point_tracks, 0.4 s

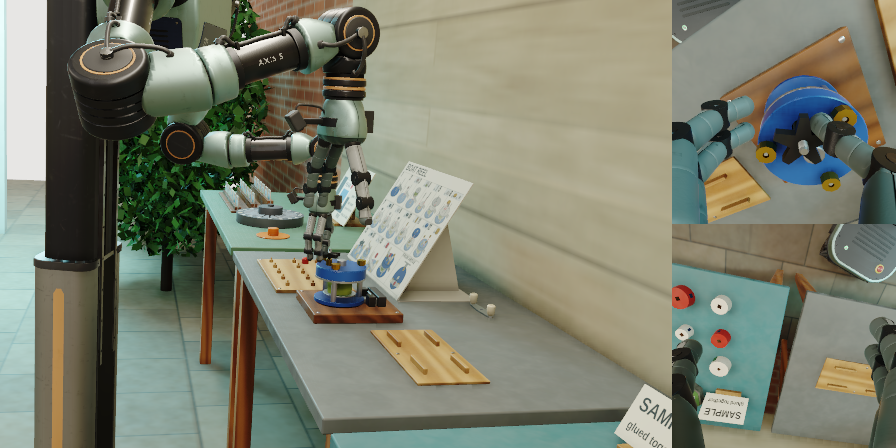R 4 -26 1119, -4 98 18, -47 -18 87, 126, tips 0 -75 146, 12 74 147, -12 74 147. L -37 62 1800, -7 98 18, 31 -15 94, 43, tips 0 29 145, 12 -31 147, -12 -31 147. Base. Camera 519, 7 -98 -18
0: (342.0, 118.0, 1.098)
1: (364.2, 212.8, 1.056)
2: (314.8, 196.5, 1.182)
3: (0.000, -0.075, 0.146)
4: (0.012, 0.074, 0.147)
5: (-0.012, 0.074, 0.147)
10: (322.4, 198.1, 1.779)
11: (323.3, 248.1, 1.830)
12: (314.1, 253.2, 1.771)
13: (0.000, 0.029, 0.145)
14: (0.012, -0.031, 0.147)
15: (-0.012, -0.031, 0.147)
base: (0.000, 0.000, 0.000)

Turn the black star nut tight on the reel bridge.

0: (342.6, 118.2, 1.098)
1: (364.8, 213.0, 1.056)
2: (315.4, 196.7, 1.182)
10: (340.1, 199.7, 1.773)
11: (336.7, 249.3, 1.828)
12: (336.2, 255.7, 1.760)
13: (0.000, 0.034, 0.146)
